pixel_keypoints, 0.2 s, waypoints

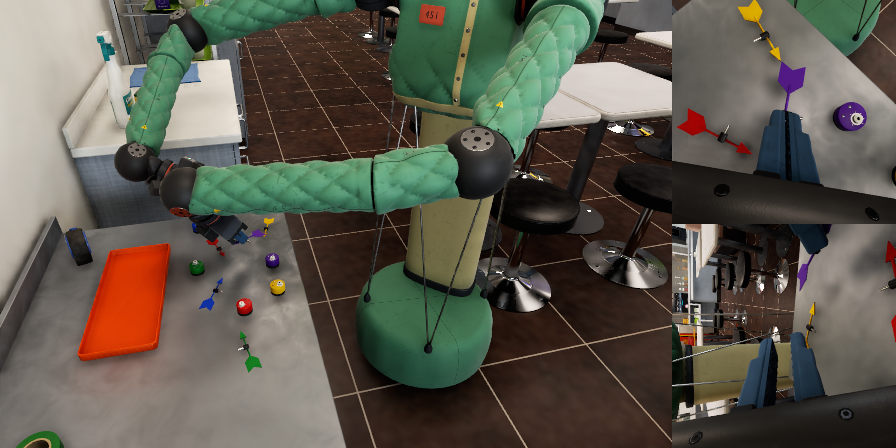R -260 -55 1032, 90 40 19, -43 89 13, 14. L -209 28 975, 29 41 87, 75 47 -47, 1. Camera 639, 0 -82 -57

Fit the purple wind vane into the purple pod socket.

R338431500391454500385473500 L396475481410511494405506487
